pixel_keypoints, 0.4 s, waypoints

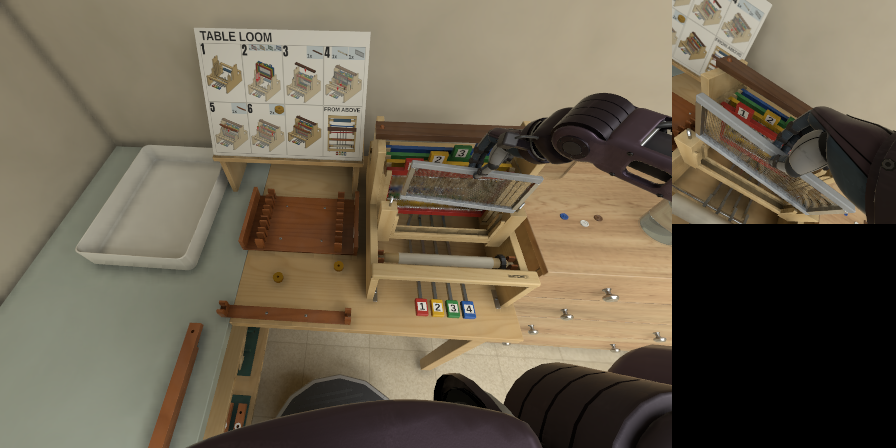R 271 -105 548, -21 54 82, 7 -82 56, 5, tips 13 28 105, 21 47 105, 6 46 106, -9 36 47, -18 35 43. Base. Head -10 56. Camera 1486, 0 -56 -83

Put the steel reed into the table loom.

R681347528637428526634417519t501514496i498494497m499492496r500500500l500500500 B500500500
